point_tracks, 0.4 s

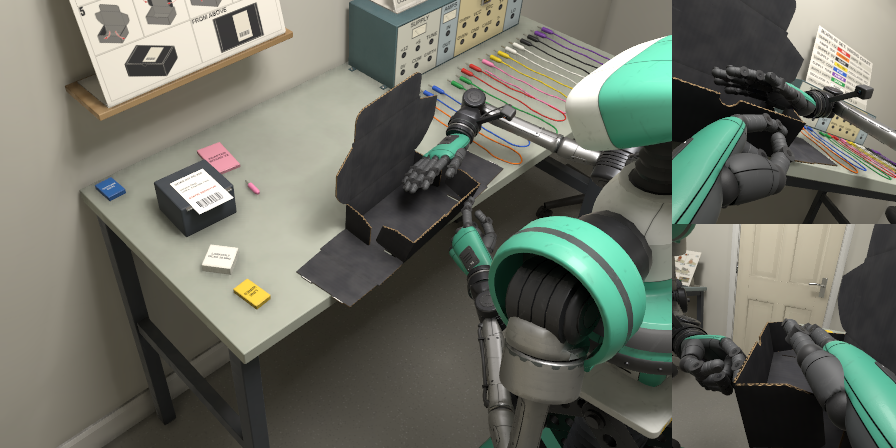R 233 -53 1493, 3 100 2, -72 3 -69, 30, tips 56 104 74, 27 143 97, 5 154 102, -17 145 98, -40 123 85. L 302 5 1455, 49 -36 79, 72 68 -14, 0, tips 33 -78 94, 30 -107 122, 5 -40 64, -10 -37 58, -21 -37 55. Base. Camera 1862, 0 -73 -68
0: (448.1, 137.6, 1.490)
1: (457.1, 196.8, 1.510)
2: (442.1, 197.0, 1.475)
3: (0.056, 0.104, 0.074)
4: (0.027, 0.143, 0.097)
5: (0.005, 0.154, 0.102)
6: (-0.017, 0.145, 0.098)
7: (-0.040, 0.123, 0.085)
10: (466.5, 248.6, 1.360)
11: (491.5, 228.8, 1.454)
12: (484.0, 221.8, 1.456)
13: (0.033, -0.078, 0.094)
14: (0.030, -0.107, 0.122)
15: (0.005, -0.040, 0.064)
16: (-0.010, -0.037, 0.058)
17: (-0.021, -0.037, 0.055)
base: (0.000, 0.000, 0.000)

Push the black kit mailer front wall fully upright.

0: (449.1, 145.4, 1.496)
1: (451.5, 203.9, 1.527)
2: (438.0, 204.5, 1.491)
7: (-0.040, 0.123, 0.084)
10: (465.8, 246.0, 1.362)
11: (489.0, 225.9, 1.458)
12: (481.3, 219.2, 1.460)
13: (0.033, -0.078, 0.095)
14: (0.029, -0.111, 0.121)
16: (-0.010, -0.038, 0.059)
17: (-0.022, -0.037, 0.055)
